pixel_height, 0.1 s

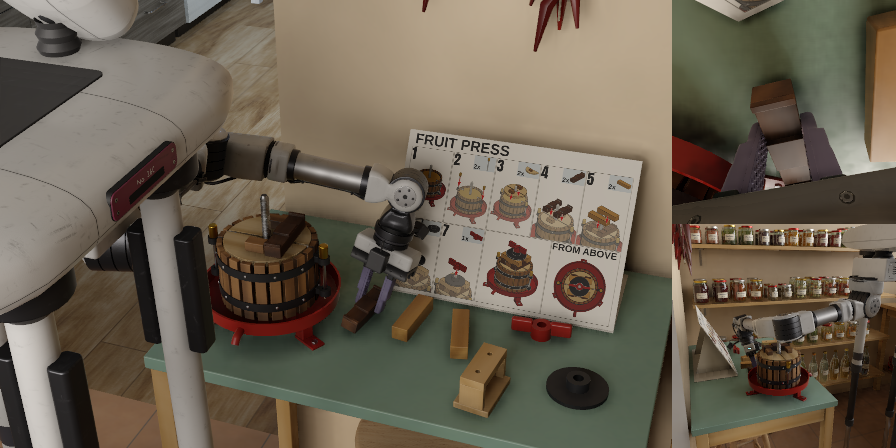R 35 1084 1548, -30 95 -11, 84 20 -50, 29. Base. Camera 1113, -1 51 86, 100 3 0

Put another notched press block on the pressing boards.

R372279077500500500471 B500500500
